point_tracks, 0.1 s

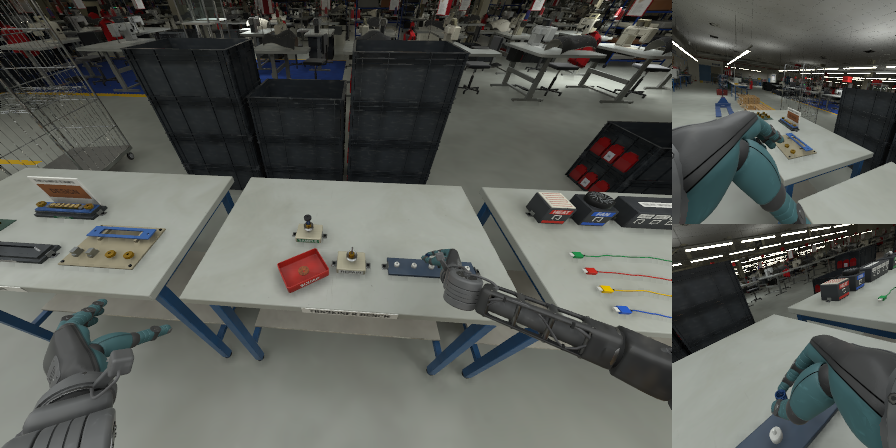R 303 106 752, -39 3 92, 85 -38 37, 3, tips 15 33 125, 16 60 126, 7 44 68, -10 41 61. L -357 165 398, -5 -4 100, 93 37 6, 96, tips 15 12 123, 21 -106 124, 4 -106 125, -13 -107 122. Base. Head -19 45. Camera 689, 0 -71 -71
0: (459.8, 259.3, 0.642)
1: (424.8, 256.7, 0.748)
2: (429.8, 253.6, 0.756)
3: (0.015, 0.033, 0.125)
4: (0.016, 0.060, 0.126)
5: (0.007, 0.044, 0.068)
6: (-0.010, 0.041, 0.061)
10: (46.5, 362.4, 0.279)
11: (162.3, 329.2, 0.402)
12: (96.8, 306.4, 0.395)
13: (0.015, 0.012, 0.123)
14: (0.021, -0.106, 0.124)
15: (0.004, -0.106, 0.125)
16: (-0.013, -0.107, 0.122)
base: (0.000, 0.000, 0.000)
head: (-0.330, 0.785)

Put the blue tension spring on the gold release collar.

0: (443.7, 254.0, 0.637)
1: (410.0, 252.9, 0.741)
2: (414.2, 250.0, 0.749)
3: (0.015, 0.038, 0.123)
4: (0.016, 0.056, 0.125)
5: (0.007, 0.044, 0.069)
6: (-0.010, 0.040, 0.061)
10: (46.0, 362.2, 0.278)
11: (161.9, 329.0, 0.402)
12: (96.5, 306.2, 0.395)
head: (-0.328, 0.786)
